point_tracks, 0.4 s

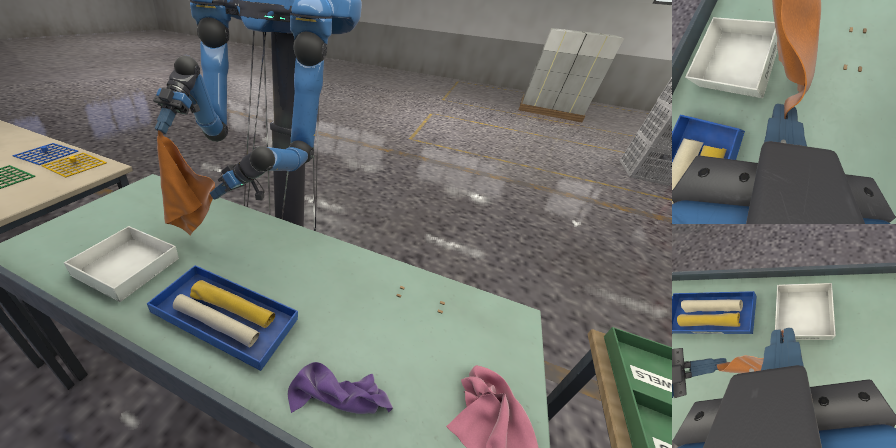R -551 -302 1029, -27 94 -19, -96 -25 15, 2. L -402 -100 1092, -80 45 41, 29 -30 91, 2. Base. Camera 824, 8 -81 -58
0: (174.7, 94.5, 1.052)
1: (163.7, 128.0, 1.027)
2: (157.6, 126.6, 1.031)
10: (239.2, 174.9, 1.043)
11: (217.0, 192.3, 1.102)
12: (212.9, 193.8, 1.082)
base: (0.000, 0.000, 0.000)

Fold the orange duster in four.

0: (173.7, 97.1, 1.062)
1: (163.2, 130.3, 1.036)
2: (158.9, 130.1, 1.045)
10: (242.6, 169.6, 1.037)
11: (220.6, 190.4, 1.091)
12: (216.7, 191.5, 1.071)
